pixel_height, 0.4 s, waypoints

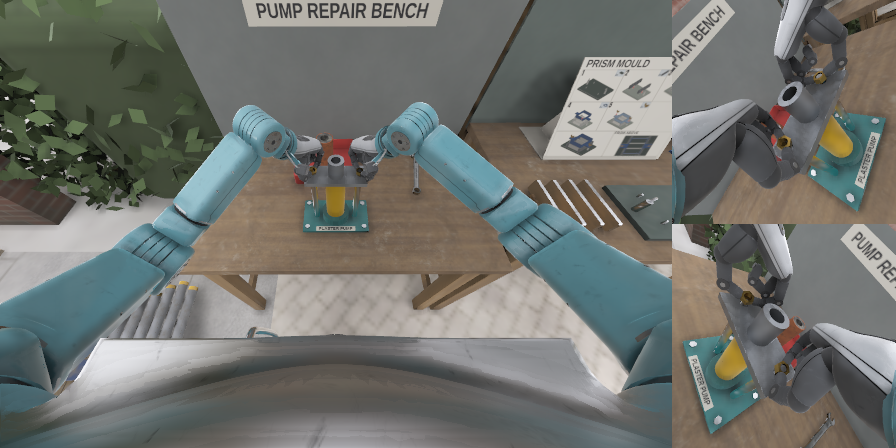R 66 444 440, -2 100 1, -51 -2 86, 7, tips 17 31 106, 18 61 108, 6 45 63. L -66 441 437, 2 100 3, -50 3 -87, 6, tips 18 -32 105, 18 -61 106, 6 -45 63. Base. Head 0 58. Camera 651, 0 85 53, 100 0 0

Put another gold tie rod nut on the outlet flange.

R359172206500500500493t500503498i501494497m500500500 L310171216499500500494t499497499i501506498m500500500 B500500500
